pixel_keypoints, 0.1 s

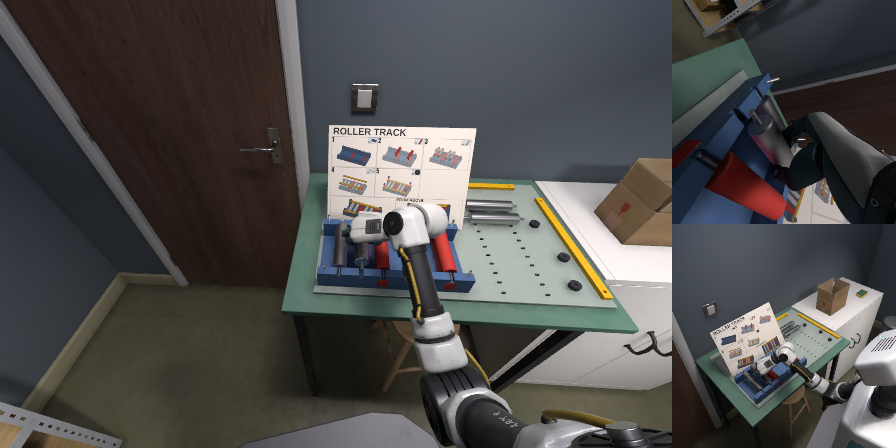R 69 44 756, -1 22 97, -100 -8 0, 29, tips 15 25 124, 23 69 125, 6 70 125, -10 43 56, -22 42 51. Base. Camera 653, 0 -71 -71

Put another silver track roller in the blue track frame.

R530512502531525502519524502t503530489i499484495m500485495r500500500l501499501 B500500500
